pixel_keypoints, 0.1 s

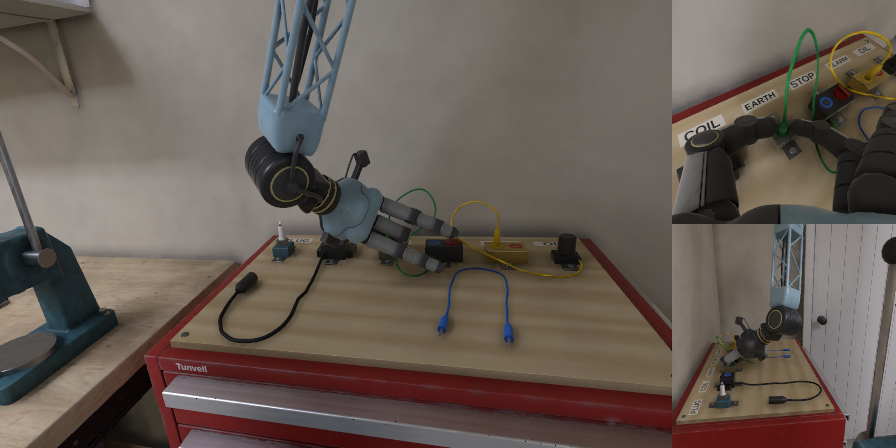R 101 22 747, 65 35 67, 65 19 -73, 15, tips 0 -20 158, 30 125 157, 0 18 160, -30 123 159. Camera 315, -9 -94 -33

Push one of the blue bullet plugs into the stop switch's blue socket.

R504477468538511475554518469t500497500i500499501m500501500r500504497
